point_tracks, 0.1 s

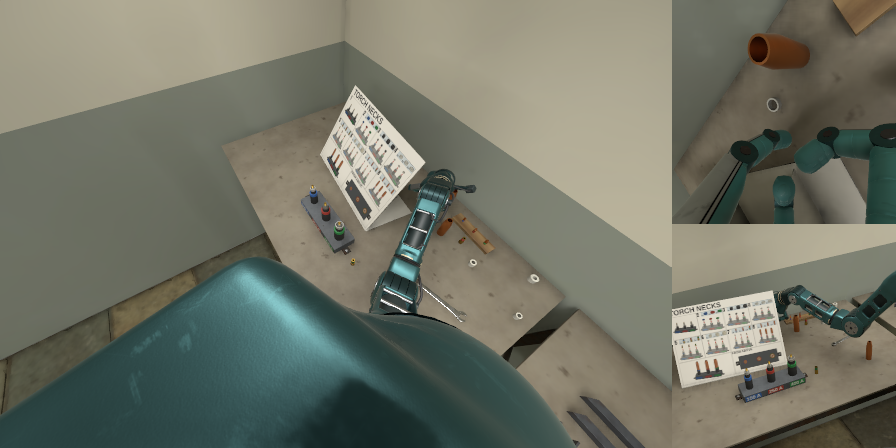R 325 -108 818, 15 6 99, -62 78 5, 10, tips 0 0 152, 17 10 112, -17 10 112. Base. Camera 709, 0 -53 -85
0: (437.6, 184.4, 0.699)
1: (430.6, 188.6, 0.817)
2: (425.2, 195.3, 0.818)
3: (0.000, 0.000, 0.152)
4: (0.017, 0.010, 0.112)
5: (-0.017, 0.010, 0.112)
base: (0.000, 0.000, 0.000)

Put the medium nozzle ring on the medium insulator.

0: (439.4, 177.2, 0.733)
1: (432.7, 182.0, 0.850)
2: (427.4, 188.5, 0.852)
3: (0.000, 0.001, 0.152)
